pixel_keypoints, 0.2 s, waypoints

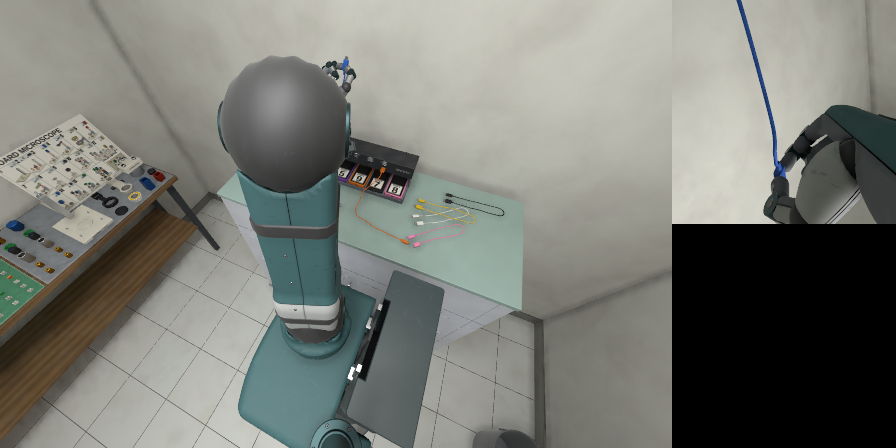R 23 -378 589, 59 -80 -9, -71 -57 40, 2, tips 16 34 107, 18 56 109, 6 45 62. Base. Head -66 55. Camera 784, 0 -57 -82

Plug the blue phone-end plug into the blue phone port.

R479323500511261502506258497t502510495i502489493m500500500 B450500504
